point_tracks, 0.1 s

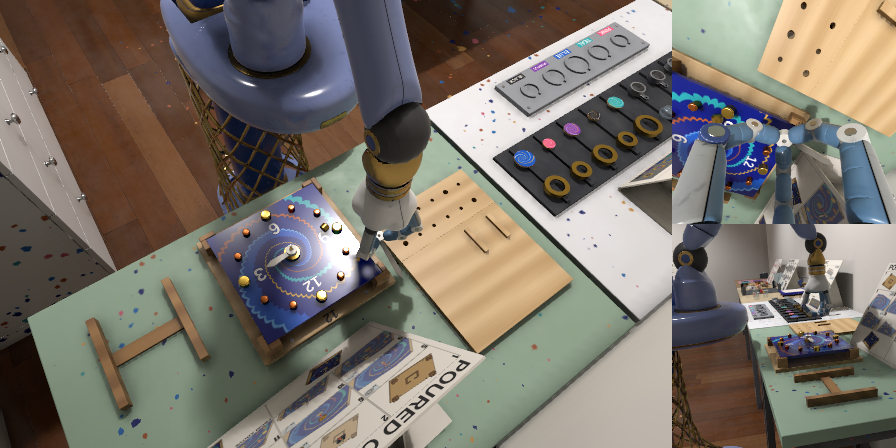R 69 23 706, 0 51 86, 51 74 -44, 12, tips 0 -14 131, 12 7 132, -13 7 132. Base. Camera 715, 1 -50 -86
0: (384.7, 195.4, 0.603)
1: (372.0, 229.8, 0.713)
2: (382.9, 244.6, 0.699)
3: (0.000, -0.014, 0.131)
4: (0.012, 0.007, 0.132)
5: (-0.013, 0.007, 0.132)
base: (0.000, 0.000, 0.000)

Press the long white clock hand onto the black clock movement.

0: (340.6, 196.6, 0.601)
1: (335.9, 233.5, 0.708)
2: (342.5, 242.7, 0.700)
3: (0.000, 0.000, 0.122)
4: (-0.007, -0.004, 0.115)
5: (0.007, -0.003, 0.115)
